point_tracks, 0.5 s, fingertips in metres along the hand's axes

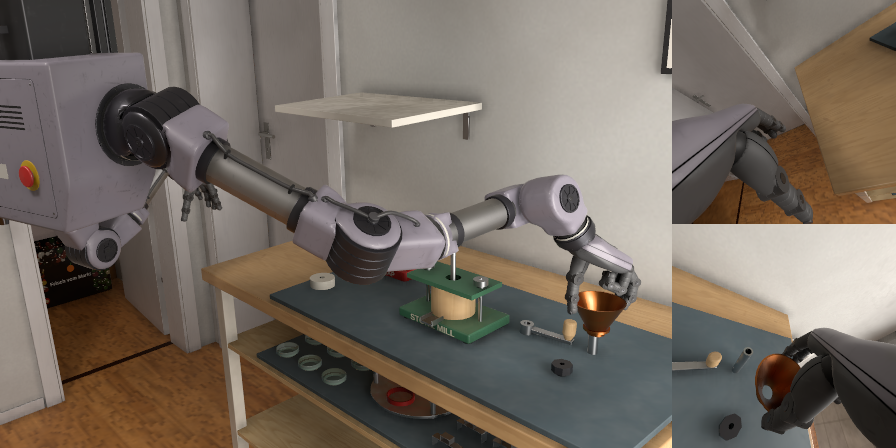R 442 133 1139, 4 95 31, 98 -10 19, 76, tips 14 2 125, 25 95 126, 5 92 125, -12 43 56, -28 40 51. L -360 -34 1789, 5 95 30, -57 28 -78, 96, tips 15 12 123, 26 -105 124, 5 -106 125, -16 -106 122, -40 -102 103. Base. Camera 641, -5 -95 -30
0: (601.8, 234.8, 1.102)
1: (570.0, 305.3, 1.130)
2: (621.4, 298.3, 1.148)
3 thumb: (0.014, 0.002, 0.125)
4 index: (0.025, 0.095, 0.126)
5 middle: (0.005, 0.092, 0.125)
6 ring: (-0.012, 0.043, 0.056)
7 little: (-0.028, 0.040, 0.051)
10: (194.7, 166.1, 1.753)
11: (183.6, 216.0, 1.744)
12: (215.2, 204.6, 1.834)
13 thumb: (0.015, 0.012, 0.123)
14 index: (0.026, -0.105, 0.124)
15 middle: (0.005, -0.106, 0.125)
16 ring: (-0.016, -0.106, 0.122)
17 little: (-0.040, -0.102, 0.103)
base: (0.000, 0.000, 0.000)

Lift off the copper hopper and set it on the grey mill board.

0: (630.8, 281.1, 1.064)
1: (599.8, 350.2, 1.100)
2: (648.6, 347.6, 1.101)
3 thumb: (0.015, 0.017, 0.125)
4 index: (0.025, 0.087, 0.126)
5 middle: (0.005, 0.085, 0.124)
7 little: (-0.028, 0.040, 0.052)
10: (194.8, 166.0, 1.753)
11: (183.7, 215.9, 1.744)
12: (215.2, 204.5, 1.834)
